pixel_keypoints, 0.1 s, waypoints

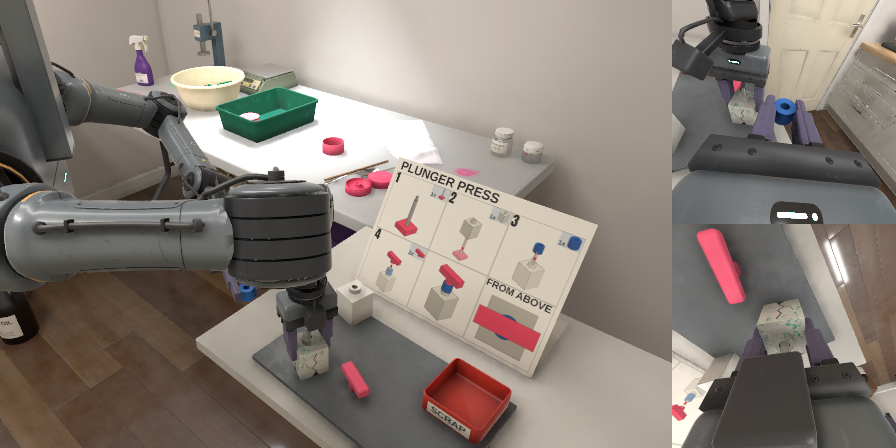R -49 219 919, 0 84 54, -91 22 -35, 53. L -160 119 911, 40 69 -60, -91 23 -35, 26. Base. Camera 741, 0 -84 -54

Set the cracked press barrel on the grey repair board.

R470603500487671498456687501 L392526500405600505416595495 B500500500
